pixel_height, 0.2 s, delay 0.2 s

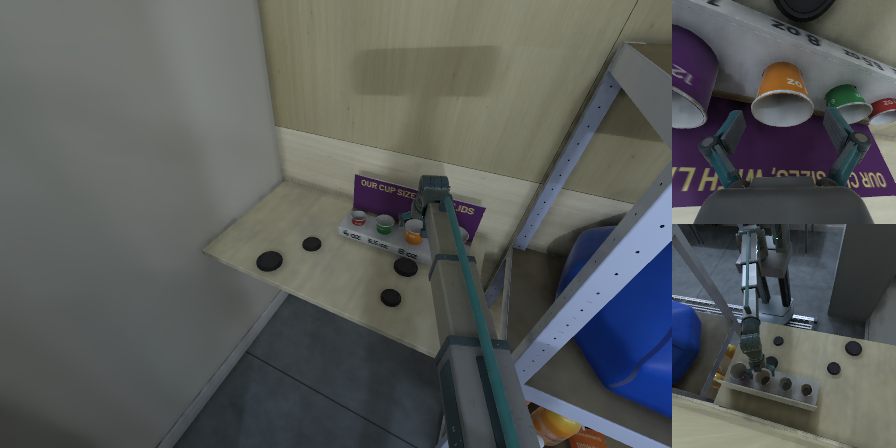R 282 672 778, 4 93 37, -99 0 10, 96. Camera 783, 0 65 76, 100 0 0

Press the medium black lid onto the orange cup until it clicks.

R410244095500497500496
